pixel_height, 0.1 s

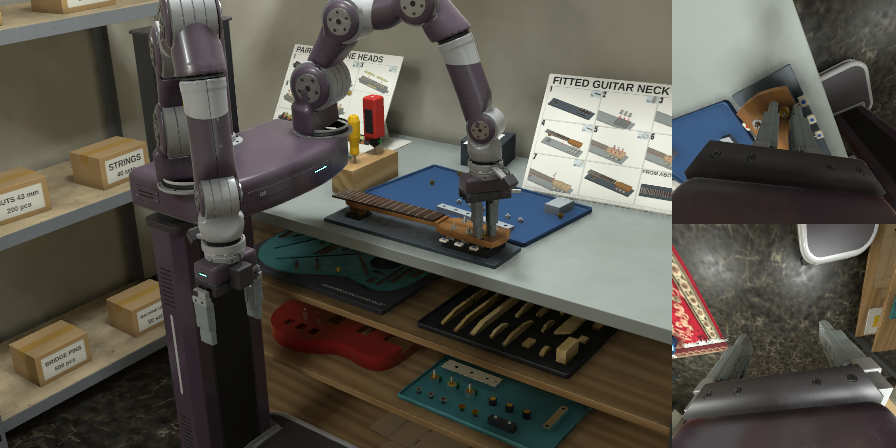R -204 681 1225, 0 100 0, 64 0 77, 94. L 273 702 1609, 1 100 0, -98 0 -21, 19. Base. Camera 767, -2 39 92, 100 5 0

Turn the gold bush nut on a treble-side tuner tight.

R231322086500500500500 L483229066500497500500 B500500500
